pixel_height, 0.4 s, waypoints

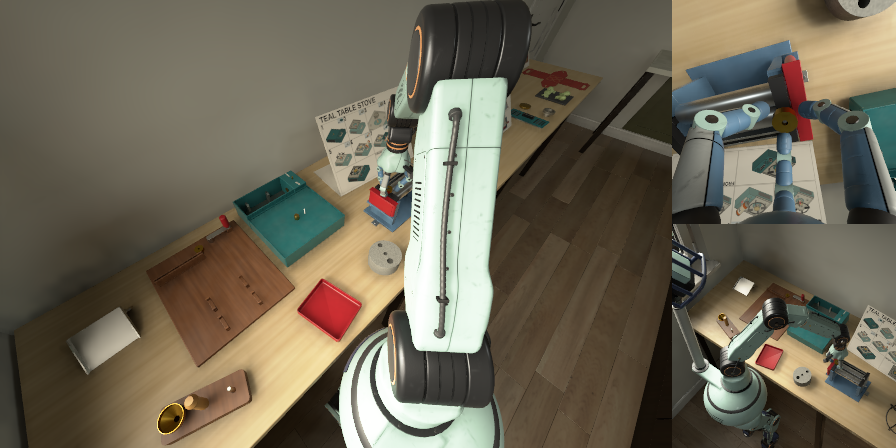R 169 551 598, 1 100 0, -100 1 1, 36, tips 0 -26 146, 22 13 147, -23 13 146. Base. Camera 700, 0 78 63, 100 0 0

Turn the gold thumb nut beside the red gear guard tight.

R388187149498398500485t500511500i491494500m510494500 B500500500
